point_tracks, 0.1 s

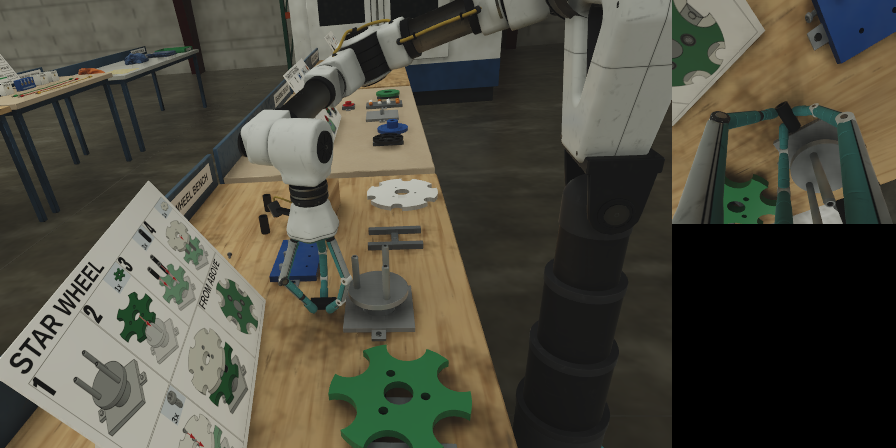R -24 142 807, 8 89 46, 91 -25 33, 22, tips 0 -16 198, 18 10 200, -13 7 198. Base. Camera 515, -9 -89 -45
0: (314.4, 244.6, 0.752)
1: (310.4, 307.2, 0.801)
2: (332.2, 299.8, 0.814)
3: (0.000, -0.016, 0.198)
4: (0.018, 0.010, 0.200)
5: (-0.013, 0.007, 0.198)
base: (0.000, 0.000, 0.000)

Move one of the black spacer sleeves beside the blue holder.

0: (309.6, 227.0, 0.760)
1: (310.5, 289.0, 0.809)
2: (323.3, 284.1, 0.819)
3: (0.000, -0.011, 0.197)
4: (0.006, 0.003, 0.195)
5: (-0.005, 0.003, 0.196)
